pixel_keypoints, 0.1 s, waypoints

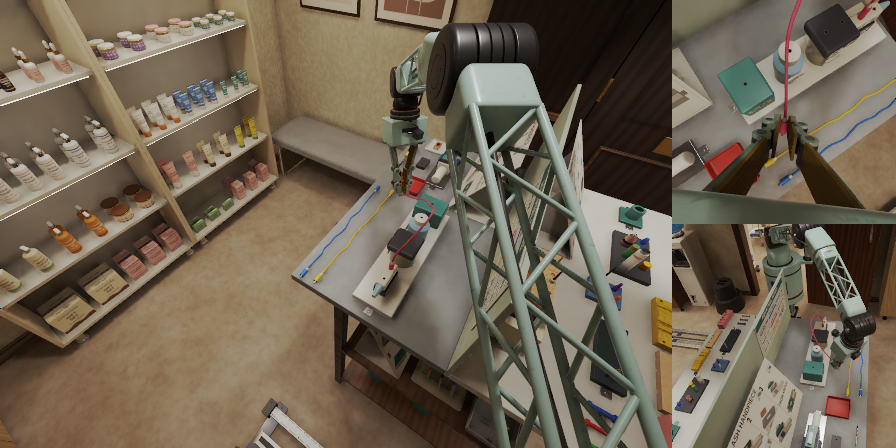R 230 -125 1036, 8 86 51, -97 19 -18, 13. Base. Camera 807, 0 -67 -74

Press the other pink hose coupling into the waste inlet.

R560394489565444476560446476 B500500500
